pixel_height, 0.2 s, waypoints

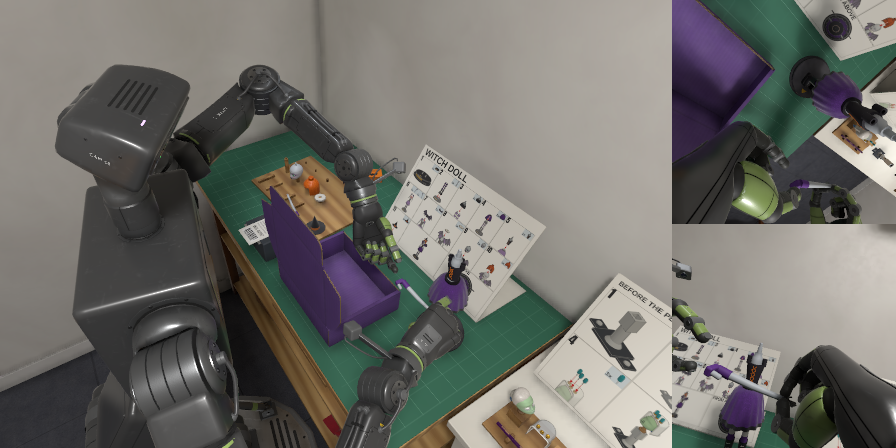R 188 711 515, 31 62 72, 67 -68 30, 0, tips 18 37 106, 19 53 108, 7 45 63, -10 43 56, -22 42 51. L 117 678 619, 40 23 -89, 6 -97 -22, 14, tips 15 -26 124, 15 -67 126, 7 -43 75, -10 -40 67, -21 -39 60. Base. Camera 954, -1 68 74, 100 1 0

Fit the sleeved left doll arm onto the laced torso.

R434311244500500500501t501505497i500495497m500500500r500500500l500500500 L393264275500500500499t500501500i500500500m500500499r500500500l500500500 B500500500
